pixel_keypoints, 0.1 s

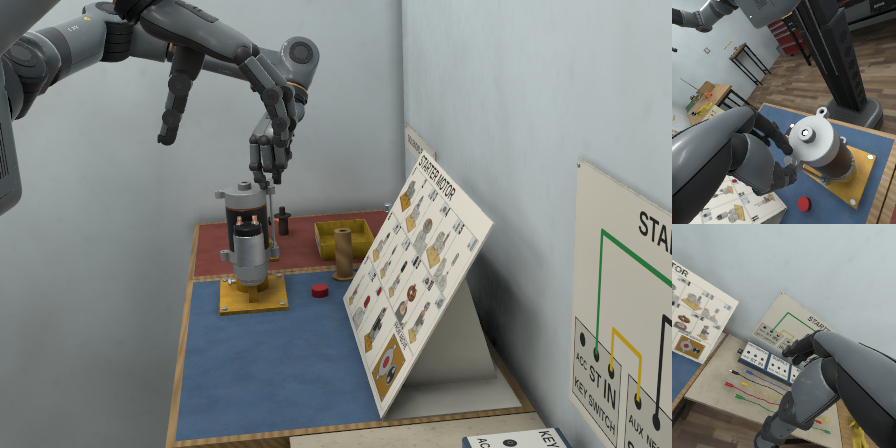R -110 -93 883, 4 95 31, 100 -2 -7, 96, tips 17 -13 122, 29 106 123, 6 107 125, -18 107 121. L -114 -81 1574, 6 95 30, 40 -30 87, 6, tips 16 -32 124, 25 -64 124, 6 -44 66, -13 -40 59. Base. Camera 1461, -5 -95 -31

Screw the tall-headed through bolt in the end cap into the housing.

R379175500333361500447356500 L430330501436426503435433499t501503500i500501500m500500506r500500505
